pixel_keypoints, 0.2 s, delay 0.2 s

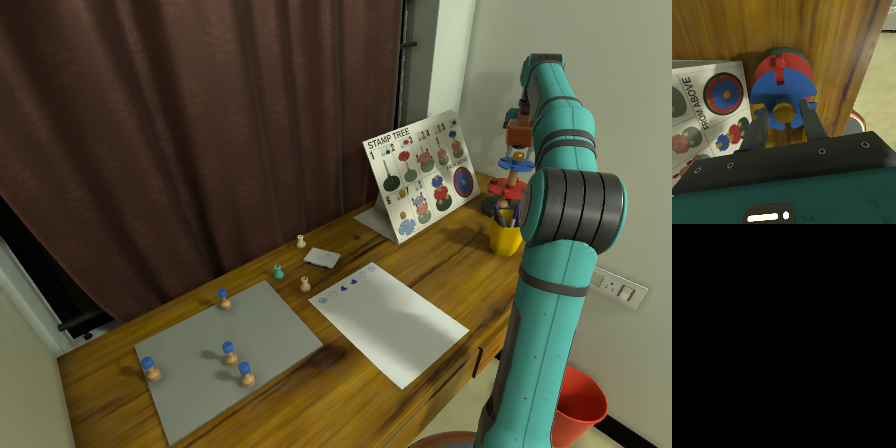R 529 -202 1024, 3 83 56, 81 31 -50, 42. Camera 617, -4 -83 -56

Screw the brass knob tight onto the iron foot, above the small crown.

R692333500676393490684396510
